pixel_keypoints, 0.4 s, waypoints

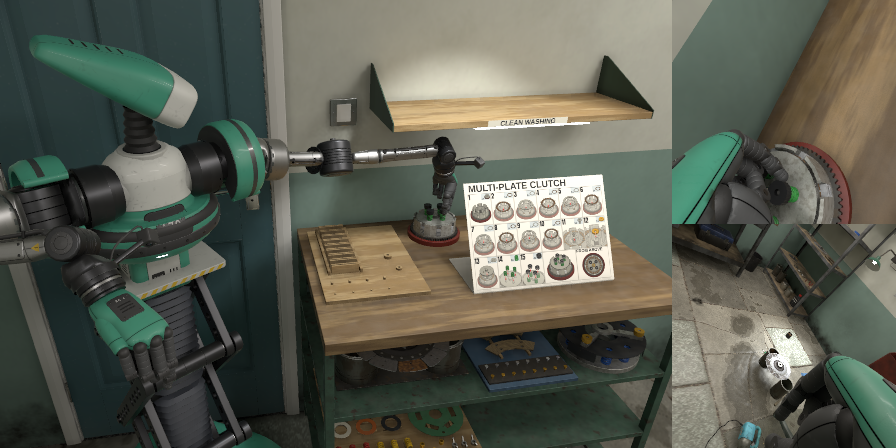R -251 218 740, 10 93 36, 80 14 -58, 5, tips 15 32 125, 16 61 126, 7 43 74, -10 40 66, -21 39 59. L 350 -48 1648, -8 96 26, -36 22 -91, 27, tips 15 -19 124, 16 -78 126, 6 -44 74, -10 -40 66, -22 -39 60. Base. Camera 801, 0 -90 -44

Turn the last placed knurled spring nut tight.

R304617500318722502331731498t500500500i501500500m500500500r500500500l500500500 L616420489609478492612474487t500500500i500506499m500500499r500500500l500500500 B500500500
